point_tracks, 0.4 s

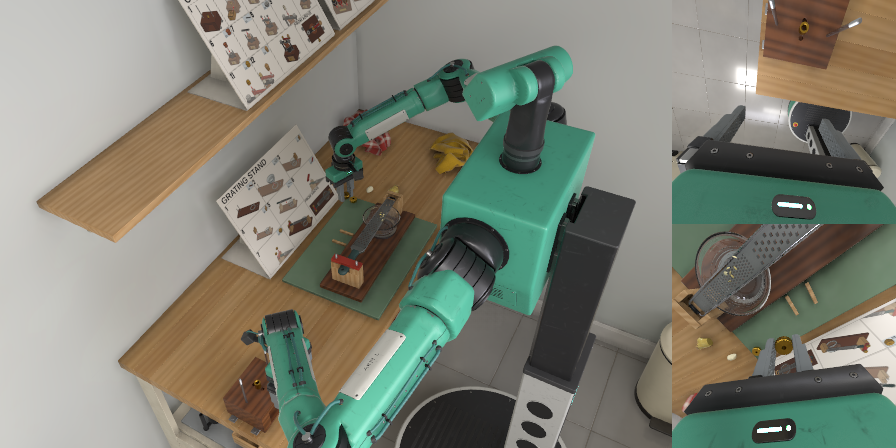R 30 -91 2010, 6 72 70, -78 46 -41, 25. L -98 367 1475, 6 72 69, 50 -62 60, 110. Base. Camera 1483, -6 -72 -69
0: (342.9, 164.1, 1.927)
1: (350.2, 190.8, 2.019)
2: (339.2, 197.1, 2.001)
10: (286.3, 352.6, 1.392)
11: (307.4, 361.6, 1.514)
12: (276.6, 405.3, 1.436)
base: (0.000, 0.000, 0.000)

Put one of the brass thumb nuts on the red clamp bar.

0: (337.2, 179.5, 1.836)
1: (343.6, 206.6, 1.930)
2: (335.2, 213.7, 1.910)
10: (286.2, 352.6, 1.392)
11: (307.3, 361.5, 1.514)
12: (276.6, 405.2, 1.436)
